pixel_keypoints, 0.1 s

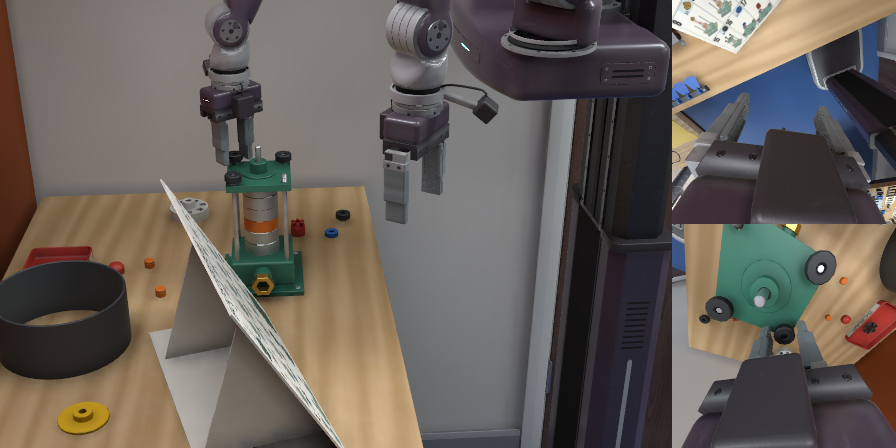R -175 -121 1709, 1 90 44, -78 28 -56, 37. L 103 -34 1298, 1 90 43, 50 -38 78, 94. Base. Camera 855, -1 -90 -44

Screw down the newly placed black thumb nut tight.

R394295500406386504390402495 L580330500 B500500500
